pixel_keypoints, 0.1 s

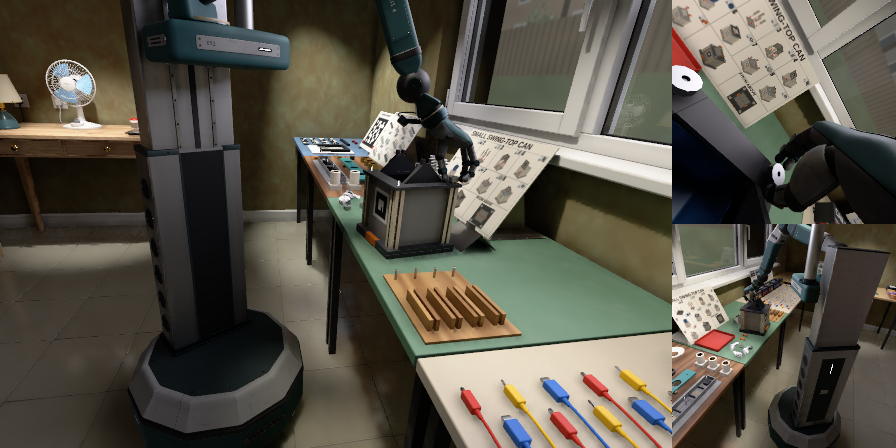R 289 -115 862, 3 99 10, 98 -5 20, 31, tips 15 24 124, 24 70 125, 6 71 125. Base. Camera 1095, 5 -93 -36

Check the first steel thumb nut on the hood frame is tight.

R615354508609428500624429502t500499500i500496500m500496500 B500500500
